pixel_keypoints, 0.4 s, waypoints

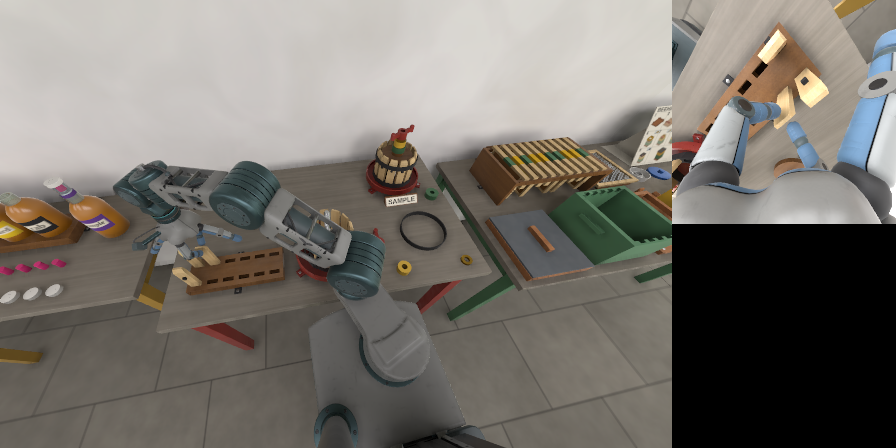R -431 72 709, 1 59 81, -17 -79 58, 19, tips 0 -19 157, 124 0 138, 0 19 157, -123 0 138. Base. Head -12 54. Camera 760, 0 -59 -81

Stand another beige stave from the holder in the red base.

R344502511365540516366529505t500507500i499500501m500495500r500500500 B500500500
